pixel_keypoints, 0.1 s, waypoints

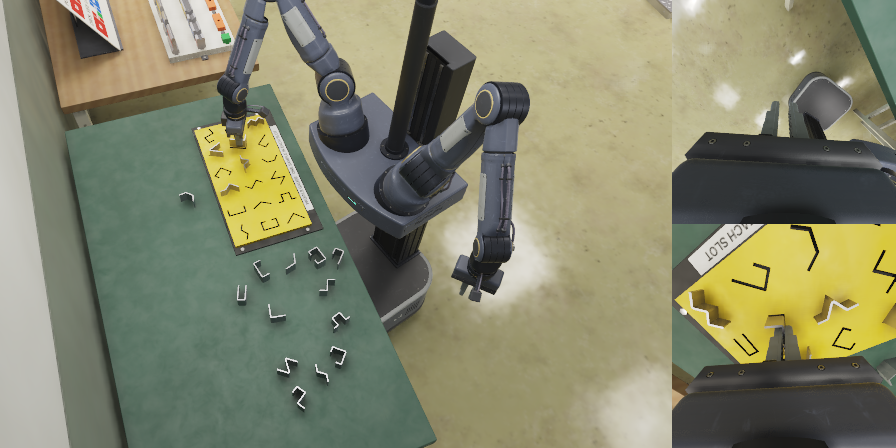R -306 -264 1829, -6 54 84, -5 84 -54, 2. L 335 174 1474, -6 54 84, -91 -38 18, 13. Base. Camera 1457, 6 -54 -84

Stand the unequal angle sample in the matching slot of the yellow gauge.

R400336502404373501403378504 L642566500623596500636604500 B500500500
